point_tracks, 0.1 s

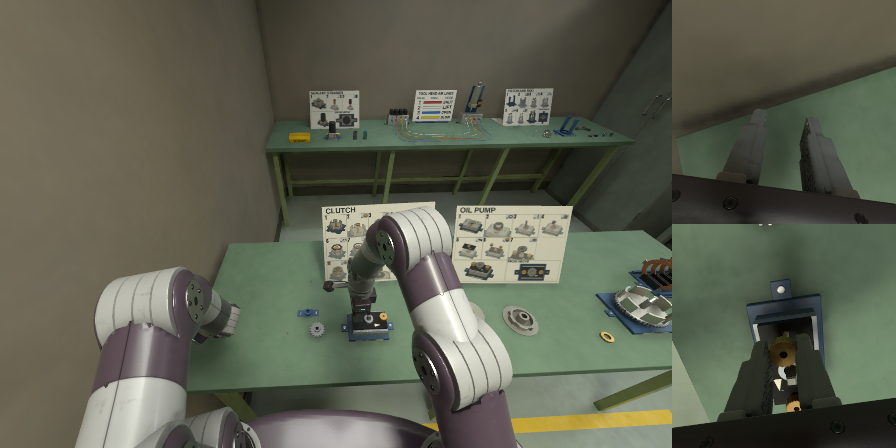R 66 277 775, 0 75 66, -8 -66 75, 23. L -389 280 707, -63 32 71, 45 -59 67, 32. Base. Camera 1665, 0 -75 -66
0: (358.9, 290.3, 0.696)
1: (357.4, 319.3, 0.758)
2: (355.3, 306.3, 0.791)
10: (208.8, 320.5, 0.623)
11: (204.3, 314.6, 0.725)
12: (189.2, 330.4, 0.690)
base: (0.000, 0.000, 0.000)

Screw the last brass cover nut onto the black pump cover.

0: (358.9, 291.1, 0.702)
1: (357.4, 318.5, 0.768)
2: (355.8, 308.1, 0.794)
10: (208.9, 320.5, 0.623)
11: (204.3, 314.6, 0.725)
12: (189.2, 330.3, 0.690)
